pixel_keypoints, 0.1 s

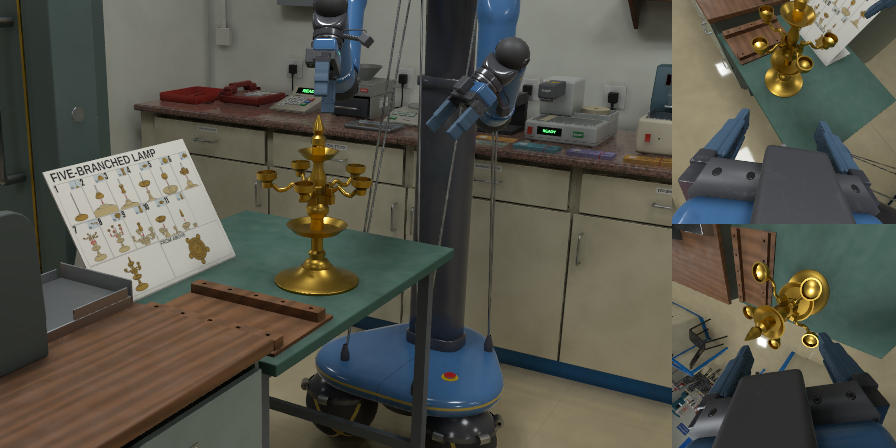R -25 -269 1928, -6 98 -21, 13 22 97, 94. L 235 -208 1947, -68 73 -3, -33 -27 90, 94. Base. Camera 673, 2 -96 -28

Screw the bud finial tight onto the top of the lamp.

R492244519485300515492334513 L643297500595350500617363500 B500500500
